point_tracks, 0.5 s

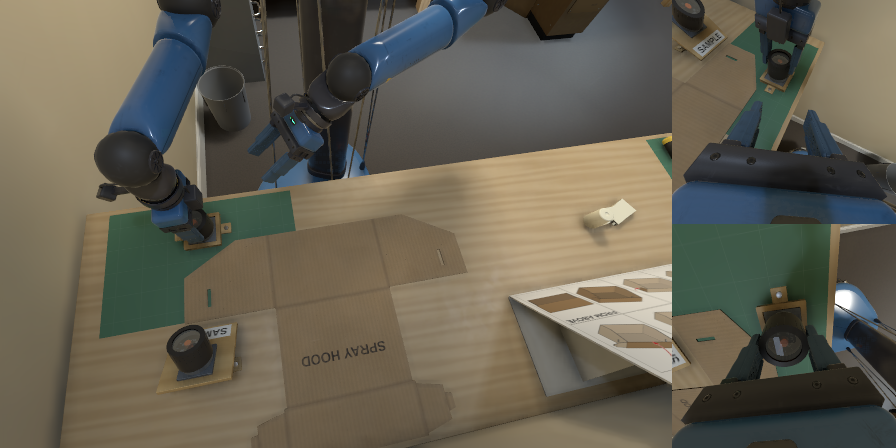R -288 -4 622, -4 37 93, -22 -91 35, 59. L -142 -119 600, -73 56 39, -47 -83 30, 59. Base. Camera 649, 5 -37 -93
0: (165.0, 193.8, 0.511)
1: (194.0, 239.1, 0.608)
2: (191.7, 203.8, 0.636)
10: (305.1, 119.6, 0.553)
11: (254.6, 146.7, 0.612)
12: (270.8, 177.8, 0.588)
base: (0.000, 0.000, 0.000)

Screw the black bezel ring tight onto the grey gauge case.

0: (165.2, 193.9, 0.511)
1: (175.3, 230.6, 0.613)
2: (210.3, 211.2, 0.632)
10: (305.1, 119.6, 0.553)
11: (254.5, 146.7, 0.612)
12: (270.8, 177.8, 0.588)
